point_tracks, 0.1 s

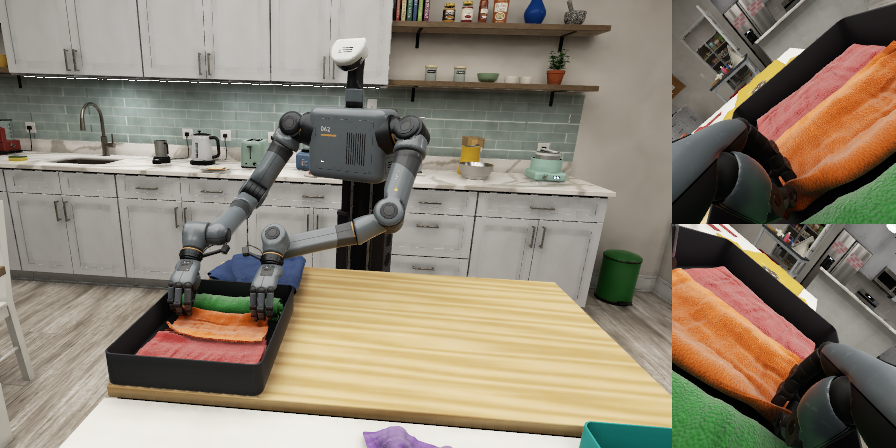R -410 236 1164, -4 99 15, -7 15 -99, 2, tips 15 41 121, 25 59 124, 6 60 125, -13 54 121. L -207 246 1141, -4 99 12, 7 -12 99, 0, tips 18 -43 121, 25 -60 125, 6 -58 124, -13 -55 121. Base. Camera 1388, 3 -96 -28
0: (187.0, 265.9, 1.146)
1: (189.3, 306.5, 1.175)
2: (186.0, 309.2, 1.153)
3: (0.015, 0.041, 0.121)
4: (0.025, 0.059, 0.124)
5: (0.006, 0.060, 0.125)
6: (-0.013, 0.054, 0.121)
10: (259.8, 270.2, 1.126)
11: (260.1, 312.0, 1.150)
12: (258.3, 314.4, 1.131)
13: (0.018, -0.043, 0.121)
14: (0.025, -0.060, 0.125)
15: (0.006, -0.058, 0.124)
16: (-0.013, -0.055, 0.121)
base: (0.000, 0.000, 0.000)

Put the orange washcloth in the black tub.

0: (187.1, 266.2, 1.147)
1: (189.2, 306.7, 1.176)
2: (186.2, 309.2, 1.156)
3: (0.018, 0.053, 0.117)
4: (0.024, 0.049, 0.121)
5: (0.006, 0.056, 0.123)
6: (-0.013, 0.055, 0.121)
10: (260.0, 270.7, 1.126)
11: (260.2, 312.4, 1.152)
12: (258.3, 314.8, 1.132)
13: (0.019, -0.054, 0.116)
14: (0.024, -0.050, 0.121)
15: (0.006, -0.055, 0.122)
16: (-0.013, -0.054, 0.121)
